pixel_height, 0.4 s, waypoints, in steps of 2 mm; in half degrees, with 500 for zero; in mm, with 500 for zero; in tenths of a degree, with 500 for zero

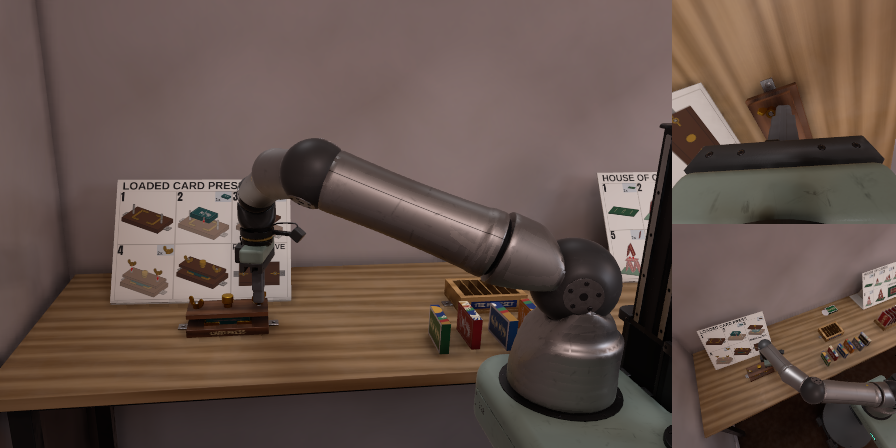R -156 499 1136, 0 100 0, -12 0 -99, 0. Base. Camera 1334, 0 28 96, 100 -1 0

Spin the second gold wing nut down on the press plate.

R255288417500488500500 B500500500
